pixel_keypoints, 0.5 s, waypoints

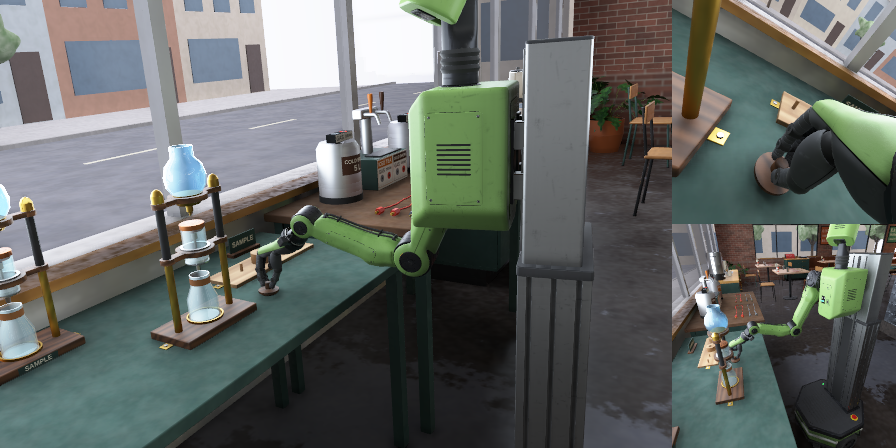R -181 156 1533, -10 95 29, -77 -26 59, 10, tips 15 34 124, 24 58 126, 6 59 125, -10 40 62. Base. Camera 595, -7 -96 -28

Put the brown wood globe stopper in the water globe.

R434511496434576498429573494t501510497i499494498m500496499r500501495 B500500500
